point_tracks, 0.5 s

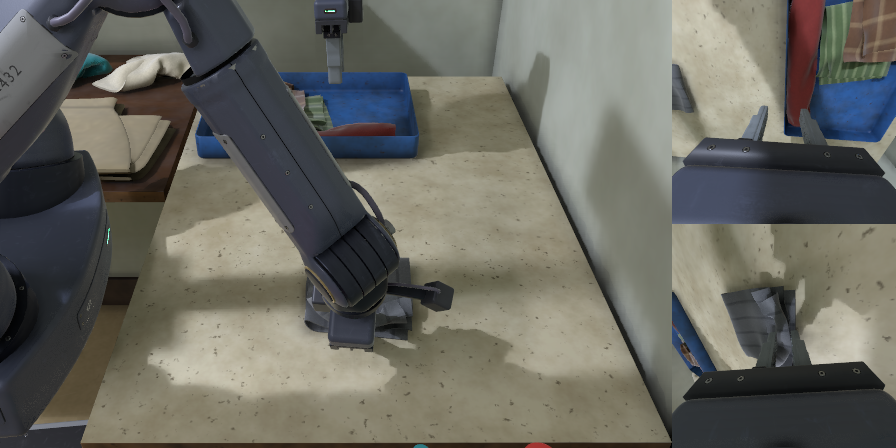R 26 113 838, 6 37 93, -9 93 -36, 20. L 1 -245 1100, 5 85 52, 7 -52 85, 46. Base. Camera 611, 0 -81 -59
0: (353.4, 288.8, 0.727)
1: (357.7, 300.5, 0.846)
2: (355.2, 332.4, 0.831)
10: (331.4, -8.7, 1.038)
11: (336.7, 62.2, 1.128)
12: (334.0, 75.9, 1.072)
base: (0.000, 0.000, 0.000)

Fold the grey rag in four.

0: (352.1, 276.5, 0.709)
1: (357.1, 301.4, 0.824)
2: (354.4, 333.2, 0.806)
10: (331.5, -8.9, 1.038)
11: (336.7, 62.0, 1.128)
12: (334.0, 75.7, 1.072)
